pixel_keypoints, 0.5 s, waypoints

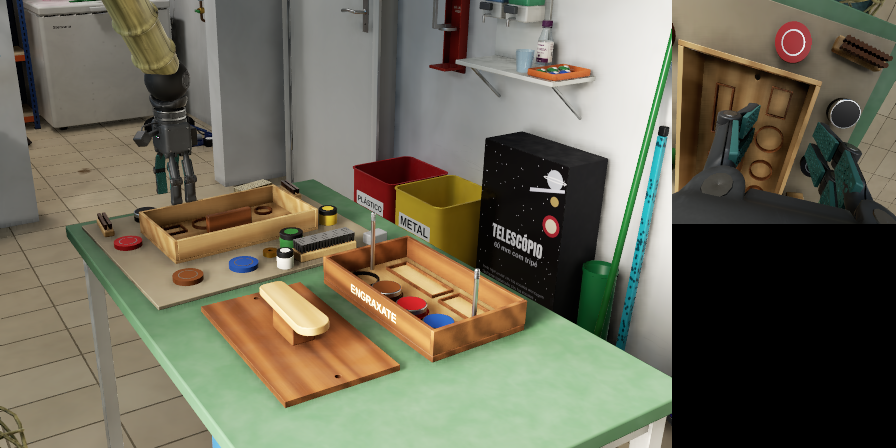R -331 -69 1611, 0 93 36, -53 -30 79, 70. Camera 633, 0 -93 -37

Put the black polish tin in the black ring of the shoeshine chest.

R304370542315459543301443540
